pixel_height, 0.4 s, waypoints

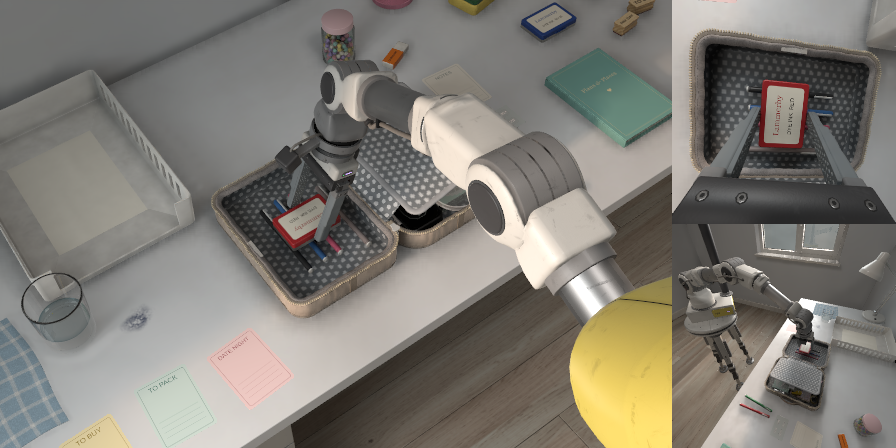R -79 978 763, -28 96 -8, -57 -10 81, 59. Camera 1036, -3 79 61, 100 4 0

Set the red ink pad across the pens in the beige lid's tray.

R308225033500500500490
